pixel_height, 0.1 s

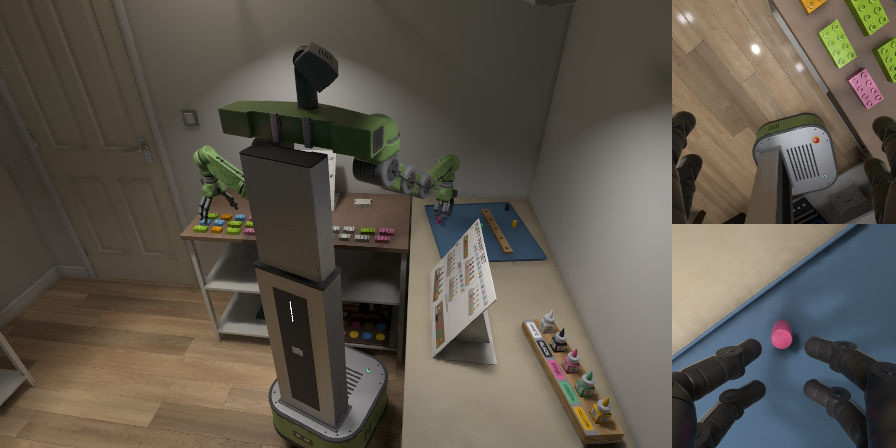R 441 1005 1623, 0 100 0, 56 0 83, 31, tips 18 -24 147, 18 23 147, -18 23 146, -18 -23 147. L -548 875 1514, 0 100 0, 74 0 68, 126, tips 18 74 147, 18 -74 147, -18 -74 147, -18 74 147. Base. Camera 1061, -3 54 84, 100 5 0

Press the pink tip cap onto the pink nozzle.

R442217038500500500491t500502500i500497500m500499500r500503500 L218211186 B500500500
